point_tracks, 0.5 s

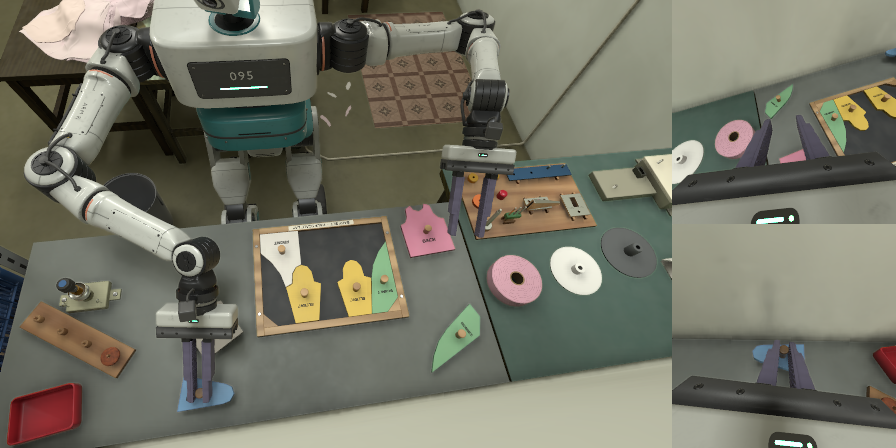R -250 311 663, -4 99 16, -100 -3 -4, 15. L 266 12 737, -7 97 23, -100 -7 -3, 45. Base. Camera 805, 5 -45 -89
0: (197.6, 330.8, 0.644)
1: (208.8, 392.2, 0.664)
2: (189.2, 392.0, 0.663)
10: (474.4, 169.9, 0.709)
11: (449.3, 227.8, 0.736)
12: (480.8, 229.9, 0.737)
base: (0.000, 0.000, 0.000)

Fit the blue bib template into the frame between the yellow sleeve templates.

0: (206.5, 310.7, 0.643)
1: (230.8, 368.0, 0.668)
2: (219.9, 371.7, 0.664)
10: (474.4, 169.8, 0.709)
11: (449.3, 227.8, 0.736)
12: (480.8, 229.9, 0.737)
